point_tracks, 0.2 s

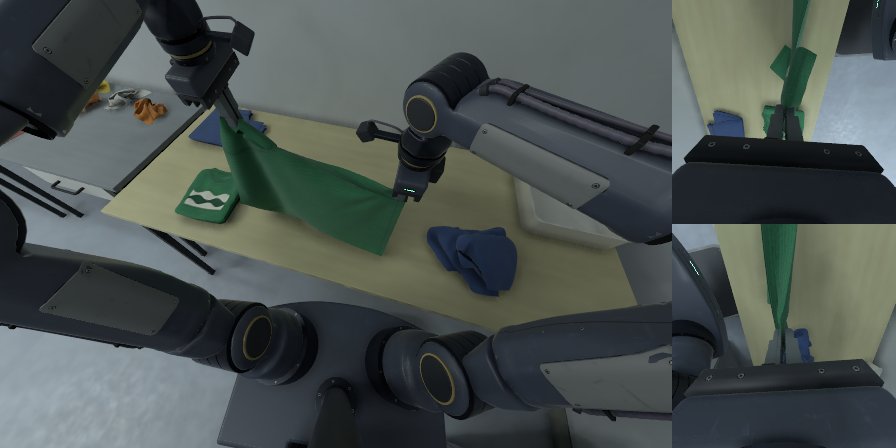R 136 -65 465, 6 36 93, 28 -90 33, 4. L -199 -207 440, 6 36 93, -28 90 -33, 3. Base. Head 8 58. Camera 687, 0 -53 -85
0: (416.9, 154.6, 0.354)
1: (399.5, 196.8, 0.461)
2: (401.6, 187.0, 0.469)
10: (194.6, 52.5, 0.328)
11: (231.1, 122.3, 0.436)
12: (236.2, 113.5, 0.444)
base: (0.000, 0.000, 0.000)
head: (0.141, 1.011)

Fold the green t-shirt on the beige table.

0: (422.5, 144.2, 0.319)
1: (402.6, 191.1, 0.428)
2: (404.7, 181.5, 0.435)
10: (174.3, 30.0, 0.294)
11: (220.4, 110.3, 0.403)
12: (225.3, 102.1, 0.409)
